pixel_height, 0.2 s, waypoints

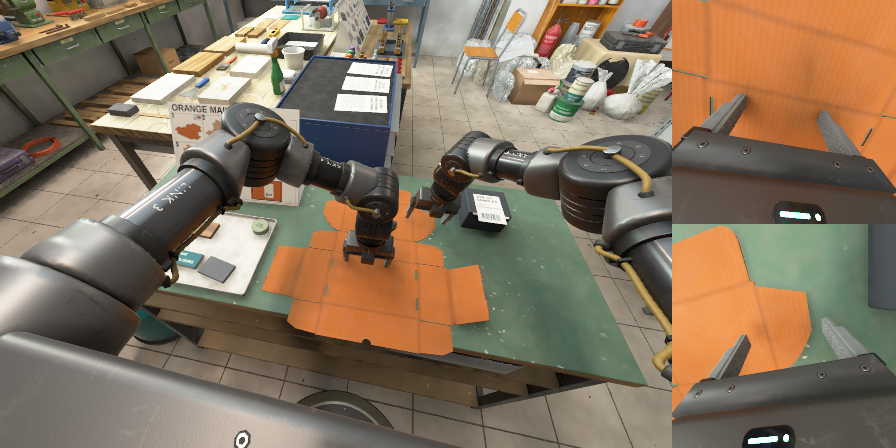R 279 594 528, -2 97 24, 98 6 -18, 100. L 87 616 387, 3 98 17, 98 0 -18, 100. Base. Head 12 50. Camera 632, 0 77 64, 100 0 0

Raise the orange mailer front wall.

R424216035501500500500 L365261004500500500501 B500500500
